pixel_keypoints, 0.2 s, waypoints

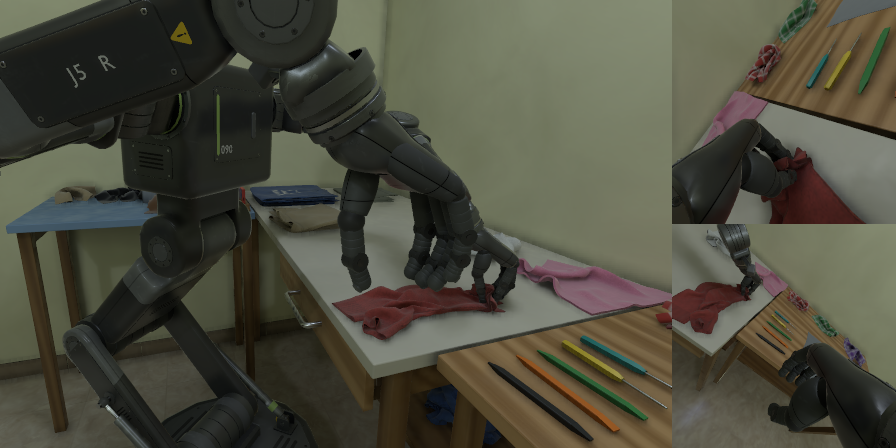R 48 42 335, -3 96 26, 91 -8 40, 40, tips 15 20 124, 21 74 125, 4 74 126, -13 75 122, -28 77 109. L 303 143 740, -3 96 26, -99 -8 15, 2, tips 16 -33 125, 22 -50 126, 6 -50 125, -13 -47 122, -28 -88 110. Base. Camera 1139, 4 -96 -26

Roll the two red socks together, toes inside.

R564361500521576497583563502t500500501i500501500m501501500r500500500l500500500 L664515505650602504659603505t503465483i496520490m499510495r500500500l500500500 B500500499
